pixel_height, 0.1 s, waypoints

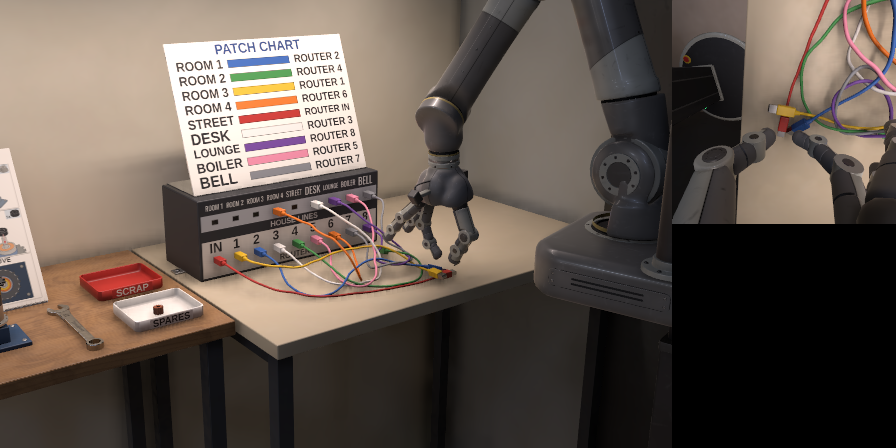R 215 548 1599, 6 100 6, -69 0 72, 21, tips 0 -23 176, 30 124 157, 0 21 178, -30 124 157. Base. Camera 604, 0 29 96, 100 0 0

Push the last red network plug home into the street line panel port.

R453251050501497500501t500499500i500500500m500500500r500500500 B500500500
